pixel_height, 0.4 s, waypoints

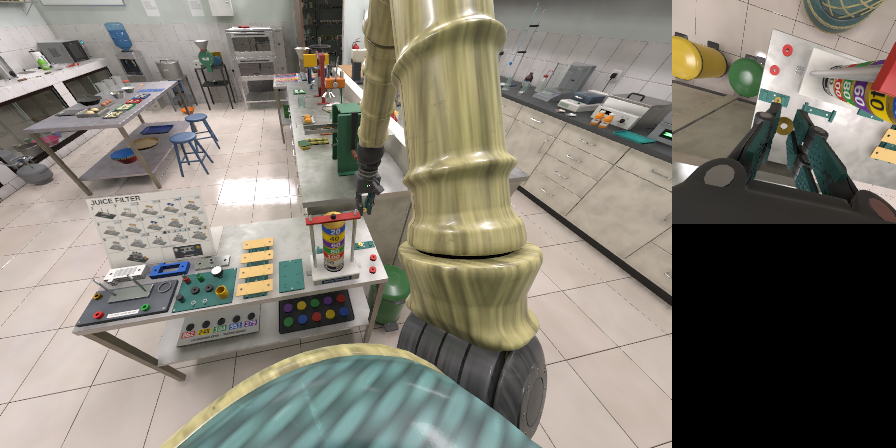R 107 548 657, 0 100 -1, -98 0 -18, 19. Base. Head -41 44. Camera 804, 0 69 72, 100 0 0

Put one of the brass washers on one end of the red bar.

R355194353499500500481 B500500500
